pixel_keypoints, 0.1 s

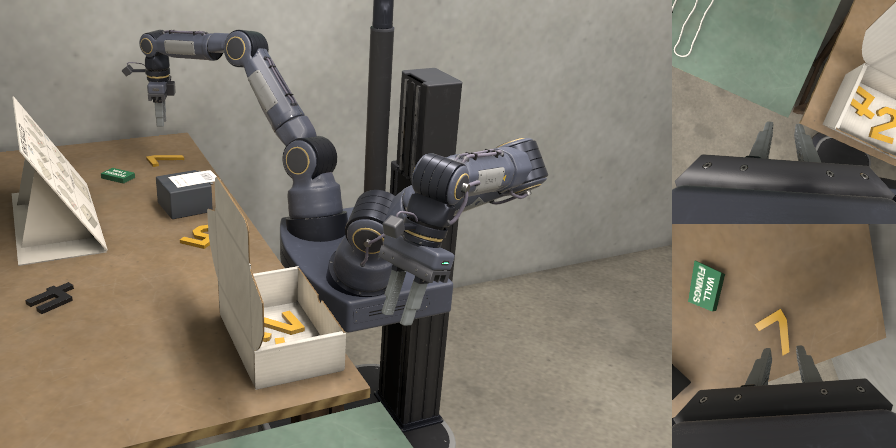R -510 -304 2281, -3 90 43, -5 -43 90, 35. L 100 141 1248, -27 94 20, -67 -33 67, 30. Base. Camera 844, 2 -90 -43

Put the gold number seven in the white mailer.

R324305508 L583525500 B500500500
